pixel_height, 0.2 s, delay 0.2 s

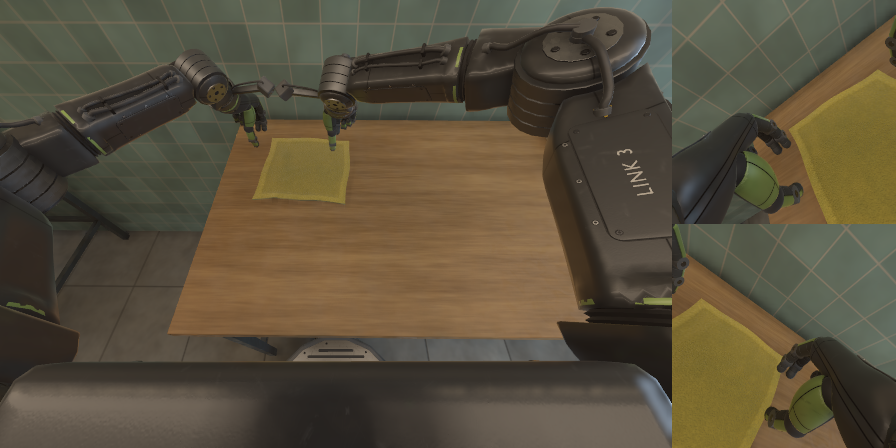R -7 414 530, -1 100 2, 5 -2 100, 46, tips 15 16 124, 24 77 125, 6 78 125, -10 40 66, -22 39 60. L -203 415 544, 3 100 0, -5 1 -100, 47, tips 15 -16 124, 24 -78 125, 6 -78 125, -10 -40 66, -21 -39 60. Base. Head 0 57. Camera 546, 0 84 54, 100 0 0

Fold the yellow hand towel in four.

R334148089500500500500t500500500i500500500m500500500r500500500l500499500 L263145088500501500499t500500500i500501499m500500500r500500500l500500500 B500500500
